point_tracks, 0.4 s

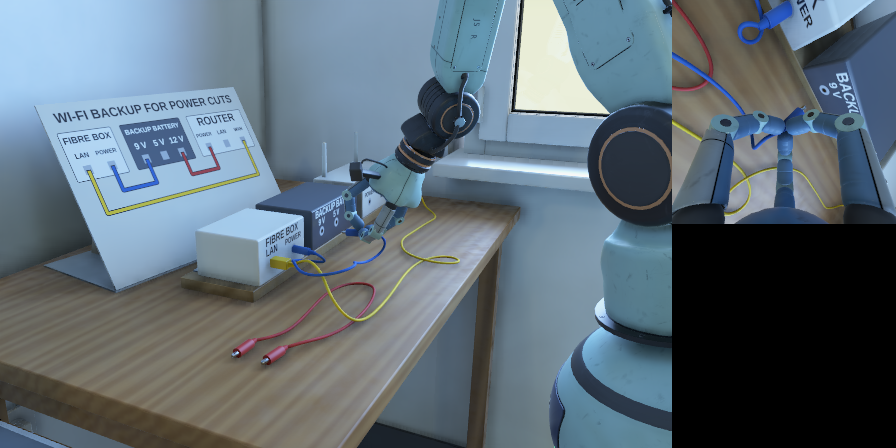R 42 16 1005, -48 74 47, 1 -53 85, 5, tips 0 -8 133, 10 6 130, -10 7 133. Base. Camera 1144, 0 -96 -29
0: (399.3, 176.1, 0.949)
1: (360.9, 237.2, 0.995)
2: (360.4, 228.8, 1.016)
3: (0.000, -0.008, 0.133)
4: (0.010, 0.006, 0.130)
5: (-0.010, 0.007, 0.133)
base: (0.000, 0.000, 0.000)

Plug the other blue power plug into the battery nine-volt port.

0: (390.9, 180.7, 0.963)
1: (353.8, 239.3, 1.013)
2: (353.9, 232.6, 1.030)
3: (0.000, -0.001, 0.128)
4: (0.007, 0.004, 0.128)
5: (-0.002, 0.001, 0.127)
